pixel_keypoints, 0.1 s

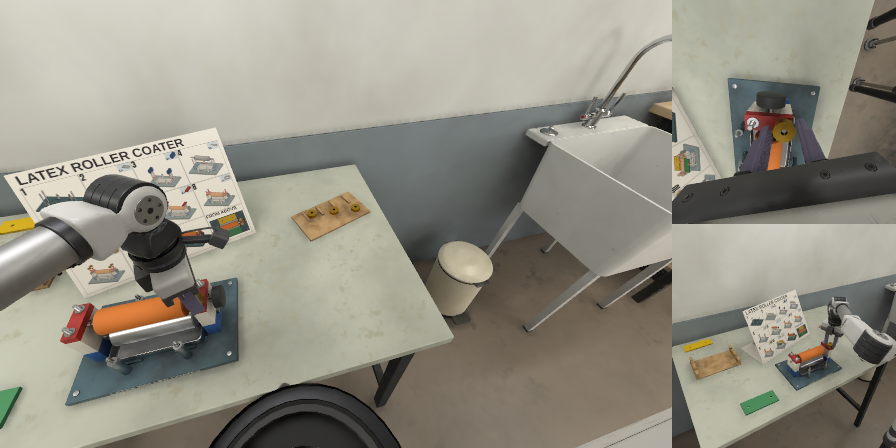R -261 136 489, -1 72 70, 55 58 -60, 35. Base. Head -15 45. Camera 580, 0 -71 -71

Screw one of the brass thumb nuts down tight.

R329547498351601481364616517 B500500500
